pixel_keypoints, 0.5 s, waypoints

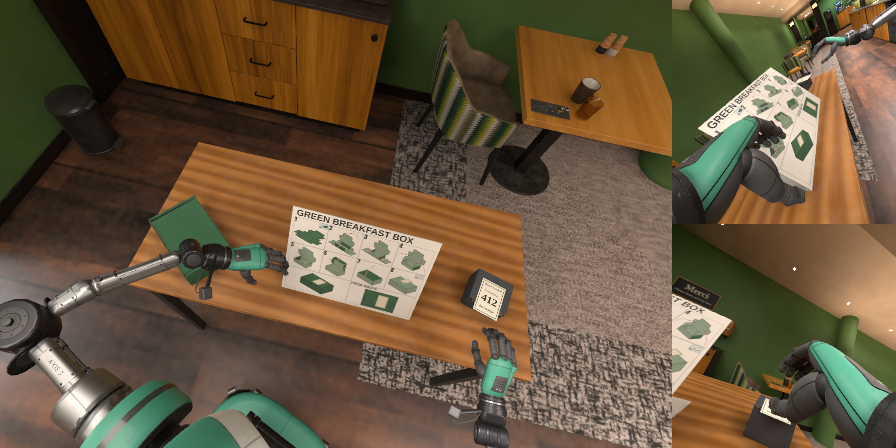R 389 307 903, 1 -55 84, 33 -79 -52, 40, tips 15 19 124, 21 74 125, 4 74 126, -13 75 122, -28 77 109. L -186 144 935, 27 50 82, -94 34 10, 80, tips 15 1 125, 21 -94 126, 4 -94 125, -12 -95 122, -27 -94 107. Base. Camera 1065, 9 -48 -87

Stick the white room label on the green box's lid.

R661732499636680501649657497t500500499i500500500m500500500r500500500l500500500 L410549500414585501450566500t500500500i500500500m500500500r500500500l500499500 B519440512
